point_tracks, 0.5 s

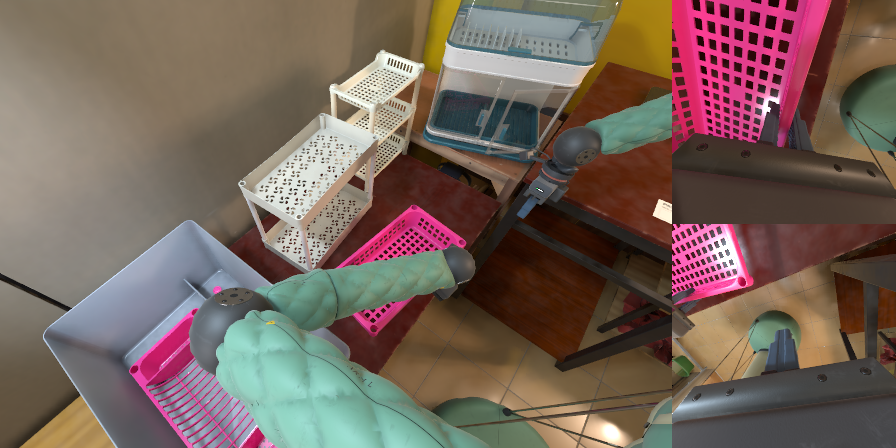R 514 -31 850, -15 69 71, 73 -41 55, 0. L 243 181 899, -14 41 90, 66 72 -22, 14. Base. Camera 904, -3 -58 -82
0: (550.5, 176.8, 0.765)
1: (521.0, 213.1, 0.845)
2: (523.8, 210.2, 0.856)
10: (436.8, 274.6, 0.791)
11: (422.9, 289.8, 0.896)
12: (414.5, 280.9, 0.903)
base: (0.000, 0.000, 0.000)

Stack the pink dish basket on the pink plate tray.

0: (550.6, 176.8, 0.765)
1: (521.0, 213.1, 0.844)
2: (523.9, 210.3, 0.856)
10: (449.1, 252.4, 0.697)
11: (429.9, 270.1, 0.803)
12: (424.2, 264.2, 0.808)
